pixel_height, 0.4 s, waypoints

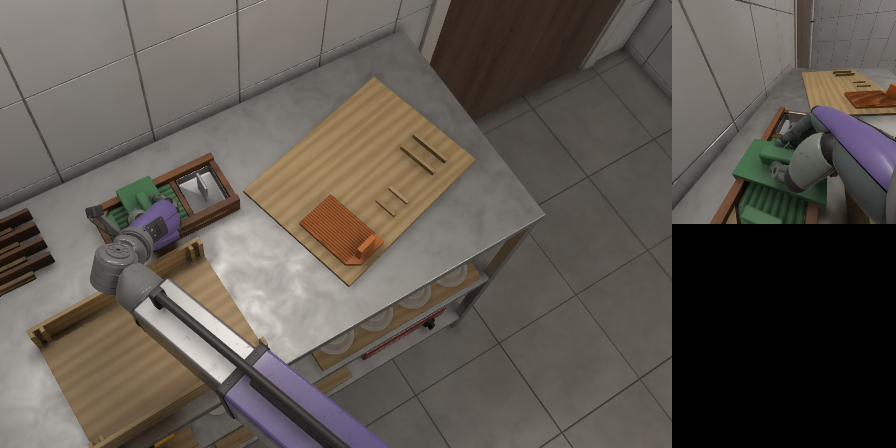R -226 1332 641, -35 75 57, 85 0 53, 17, tips 15 31 122, 23 63 123, 6 63 122, -8 29 65, -16 31 56. Base. Camera 1411, 9 90 42, 100 -9 0

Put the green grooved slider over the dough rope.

R147206076502500501502t500499500i500501500m500501500r500500499l501500501 B500500500
